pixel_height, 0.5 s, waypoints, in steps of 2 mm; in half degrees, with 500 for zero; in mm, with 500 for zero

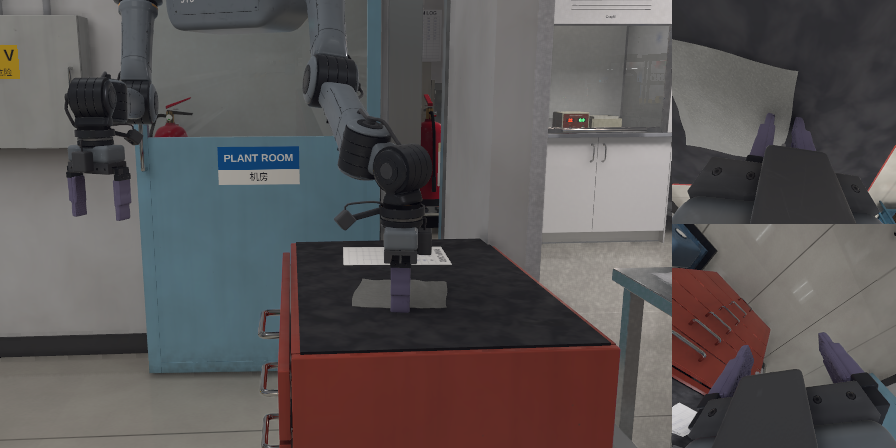R -438 232 1261, 0 100 0, -91 0 41, 94. L 99 334 1032, 0 100 3, -11 3 -99, 27. Camera 1271, 0 20 98, 100 1 0

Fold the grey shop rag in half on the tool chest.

R100210519500500500500 L399300467500500500473
